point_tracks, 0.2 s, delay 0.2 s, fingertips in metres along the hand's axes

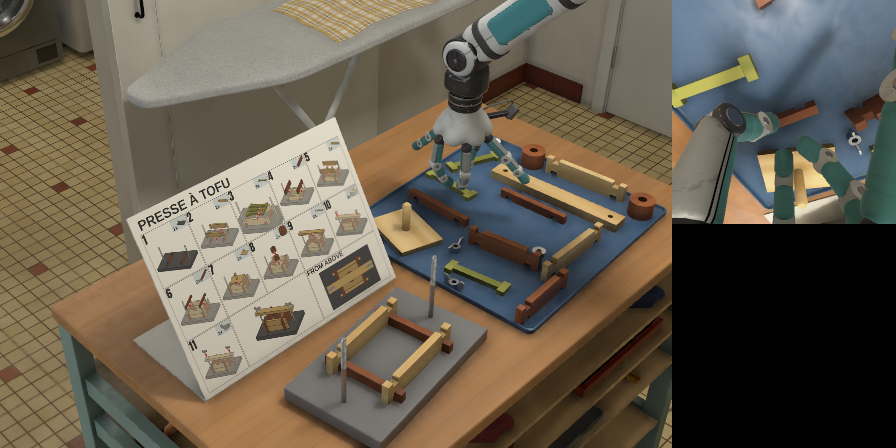R 230 -87 1820, 1 82 58, -55 49 -68, 24, tips 0 -20 146, 113 -37 129, 12 16 146, -12 16 147, -112 -37 129. Base. Camera 1086, -1 -81 -59
0: (462.7, 119.2, 1.751)
1: (464.1, 170.5, 1.835)
2: (453.0, 181.4, 1.805)
3 thumb: (0.000, -0.020, 0.146)
4 index: (0.113, -0.037, 0.129)
5 middle: (0.012, 0.016, 0.146)
6 ring: (-0.012, 0.016, 0.147)
7 little: (-0.112, -0.037, 0.129)
base: (0.000, 0.000, 0.000)

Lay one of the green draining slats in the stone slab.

0: (455.7, 112.2, 1.840)
1: (459.7, 162.2, 1.922)
2: (444.0, 170.4, 1.898)
4 index: (0.112, -0.037, 0.130)
5 middle: (0.011, 0.015, 0.146)
6 ring: (-0.011, 0.016, 0.146)
7 little: (-0.112, -0.037, 0.130)
